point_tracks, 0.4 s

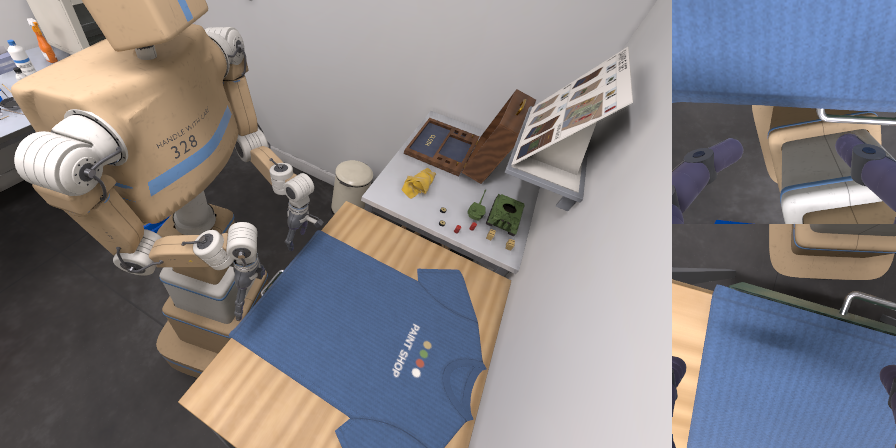R -237 193 947, -10 65 75, 28 -70 65, 126, tips 0 -74 146, 0 74 147. L -132 48 1156, -10 65 75, -42 66 -63, 62, tips 0 43 146, 0 -36 147. Base. Camera 1795, 10 -65 -75
0: (246.2, 268.2, 0.857)
1: (238.1, 314.8, 0.899)
2: (261.4, 271.0, 0.994)
3: (0.000, -0.074, 0.146)
4: (0.000, 0.074, 0.147)
10: (297.2, 213.6, 1.066)
11: (290.5, 245.6, 1.130)
12: (302.2, 229.2, 1.182)
13: (0.000, 0.043, 0.146)
14: (0.000, -0.036, 0.147)
base: (0.000, 0.000, 0.000)

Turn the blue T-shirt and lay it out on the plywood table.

0: (246.2, 268.2, 0.857)
1: (238.0, 314.8, 0.899)
2: (261.4, 271.0, 0.994)
10: (303.3, 216.0, 1.087)
11: (296.3, 246.9, 1.153)
12: (308.2, 231.5, 1.202)
13: (0.000, 0.038, 0.146)
14: (0.000, -0.038, 0.147)
